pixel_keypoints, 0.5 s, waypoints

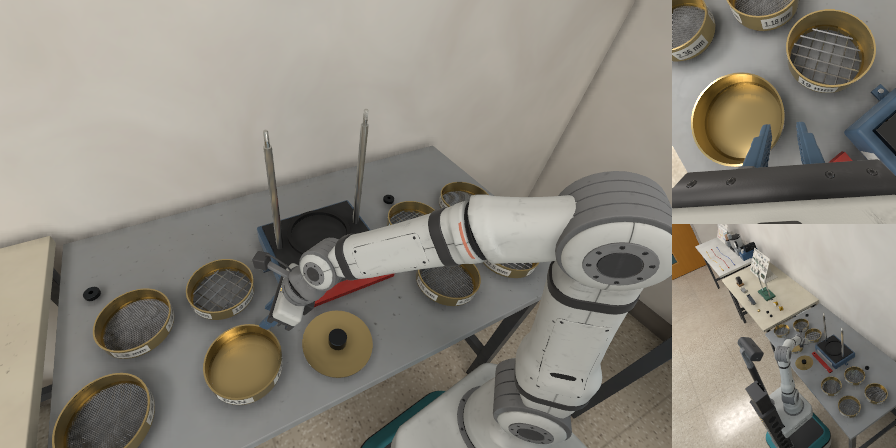R -137 187 715, -55 54 64, 14 -69 71, 31. Base. Camera 1489, 3 -71 -70

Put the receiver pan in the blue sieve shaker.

R450609537421661534428629532
